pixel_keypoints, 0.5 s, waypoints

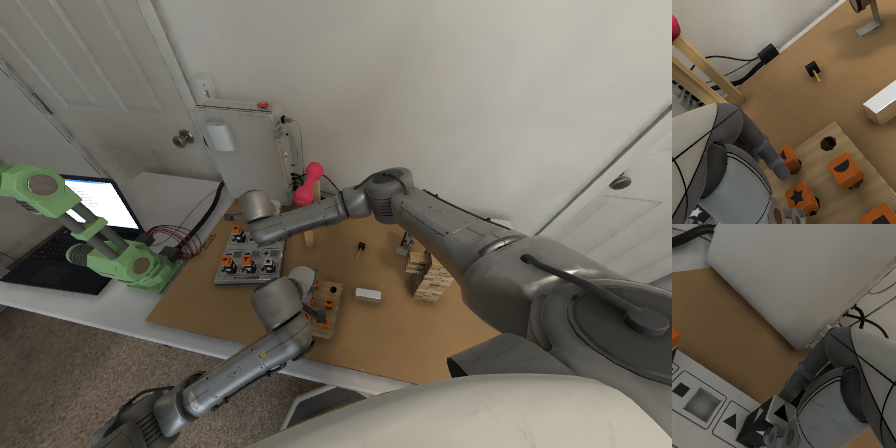R -226 11 804, 0 67 75, -3 -75 67, 11, tips 15 32 134, 17 69 135, 7 49 68, -11 47 60. L -74 204 640, 0 67 75, -21 73 -65, 18, tips 15 -27 134, 16 -75 136, 7 -47 80, -11 -44 71. Base. Head -18 48. Camera 698, 0 -67 -74

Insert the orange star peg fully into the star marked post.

R431472518438511520438504511t505519494i502482494m500500500r500499500 L470580528472616528475603519t500500500i500500500m500500500r500500500
